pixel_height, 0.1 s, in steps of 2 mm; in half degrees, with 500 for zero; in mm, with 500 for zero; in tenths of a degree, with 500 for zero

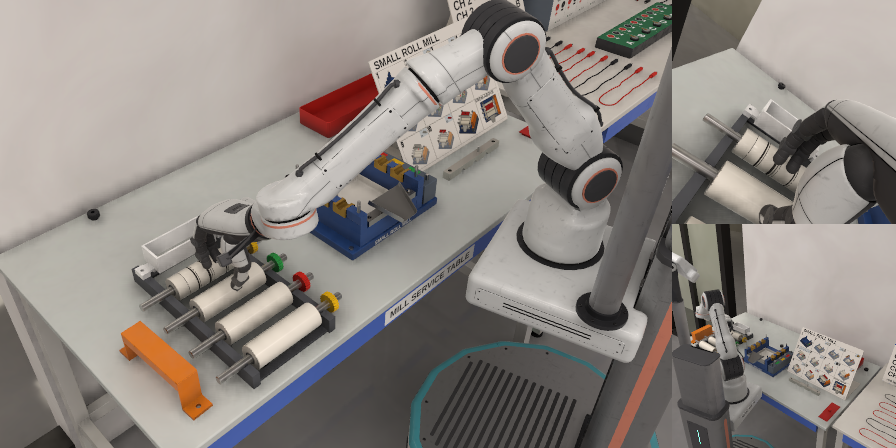R -214 870 945, -12 98 13, -69 -17 70, 53, tips 21 29 177, 33 104 178, 9 104 178, -14 57 94, -30 56 85. Base. Camera 1762, 0 63 78, 100 0 0

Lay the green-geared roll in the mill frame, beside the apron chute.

R227273439500500500501t500500500r500500500l500500500 B500500500
